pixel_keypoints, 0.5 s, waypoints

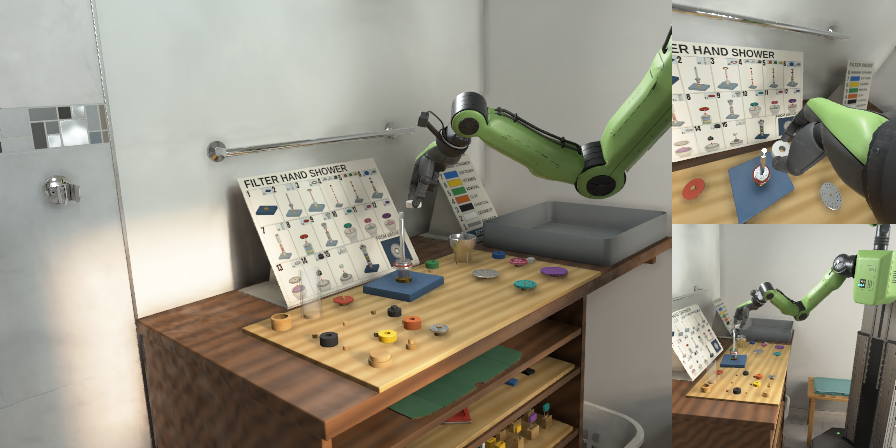R 166 -52 1264, -32 93 17, -9 -20 97, 14, tips 15 27 124, 16 68 125, 7 45 63, -10 43 56. Base. Camera 427, -6 -98 -21

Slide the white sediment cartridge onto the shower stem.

R583387501566468503563466492t502513496i502486497m500500500r500500500 B500500500
